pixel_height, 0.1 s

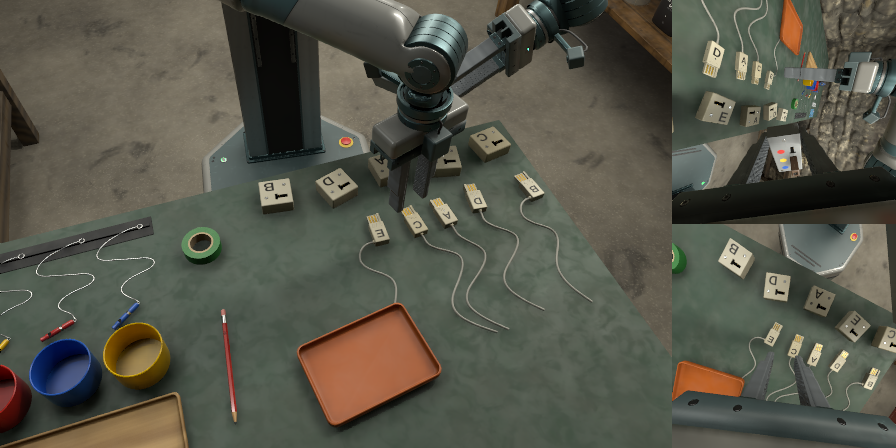R 108 663 542, 0 100 1, 82 0 58, 37. L 163 610 709, -82 45 -35, -27 -85 -44, 54. Camera 770, 0 81 59, 100 1 0

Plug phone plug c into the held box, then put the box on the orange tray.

R421207070499522500500 L439091162497502501490
